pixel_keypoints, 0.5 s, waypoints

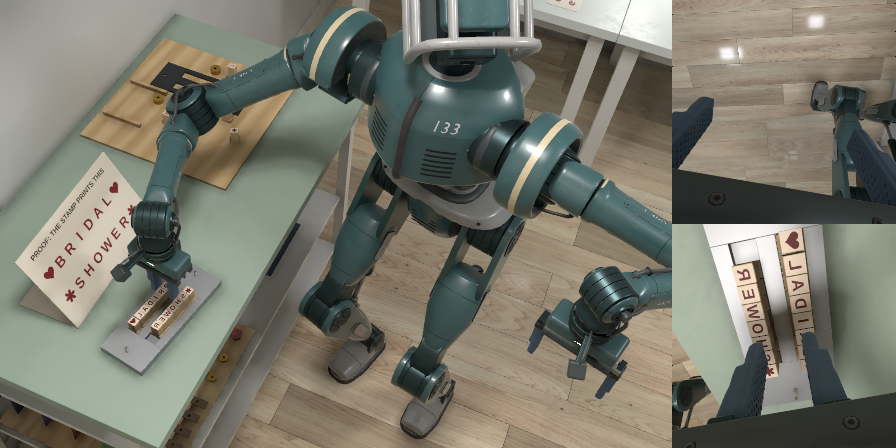R -329 122 1624, -6 62 78, -87 -42 26, 30. L 359 222 1311, -5 61 79, -78 -52 35, 110. Base. Camera 1456, 5 -61 -79

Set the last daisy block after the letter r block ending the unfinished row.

R357420575373481574350472569 L751653500 B500500500
